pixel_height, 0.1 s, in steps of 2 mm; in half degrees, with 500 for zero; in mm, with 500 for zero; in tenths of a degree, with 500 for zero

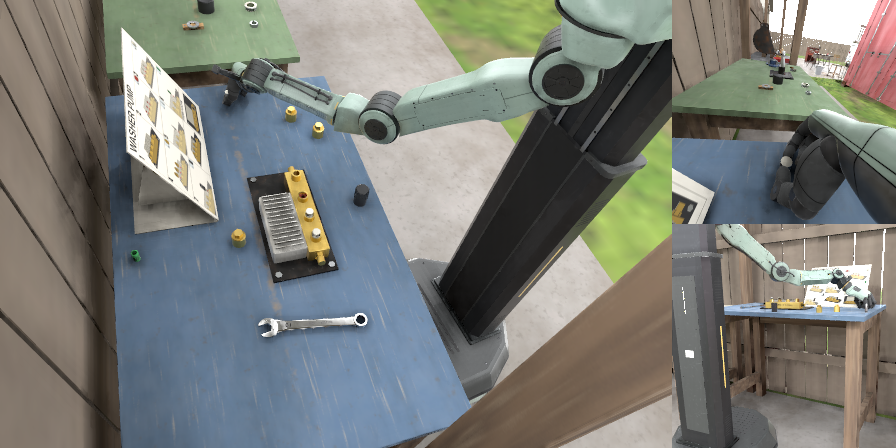R -221 966 1169, -45 89 8, 7 -5 100, 4, tips 22 39 128, 24 72 129, 8 52 86, -14 49 76. Base. Camera 1817, 9 80 60, 99 -11 0

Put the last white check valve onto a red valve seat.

R226095426500500500496t501504499i501496499m500500496r500500497 B500500500
